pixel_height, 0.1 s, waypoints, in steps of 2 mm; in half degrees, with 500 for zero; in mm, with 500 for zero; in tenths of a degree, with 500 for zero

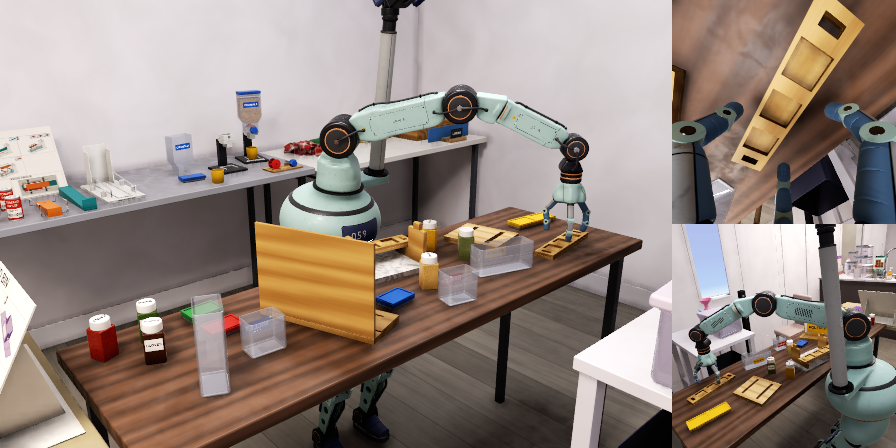R 680 612 1759, 0 100 -1, 74 -1 -67, 102, tips 0 -59 147, 51 30 147, -51 29 147. Base. Camera 1470, -1 31 95, 100 2 0

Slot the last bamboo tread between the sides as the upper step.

R565230426500500500501t500500500i500500500m500500500 B500500500
